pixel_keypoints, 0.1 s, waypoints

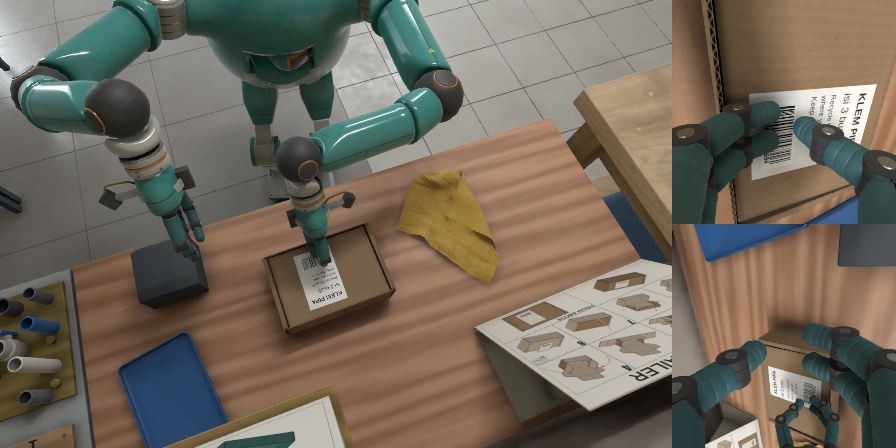R -233 33 652, 16 75 64, -30 -58 76, 24, tips 0 -21 145, 12 20 146, -12 20 146. L -30 60 799, 12 69 72, 31 66 -69, 9, tips 0 15 145, 12 -11 145, -12 -11 145. Base. Camera 1646, 1 -36 -93

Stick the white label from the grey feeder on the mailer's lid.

R324440501357544498357516504t500501500i500500500m500500500 L474480495487554493482535499t500500501i500494502m500495502 B500500500
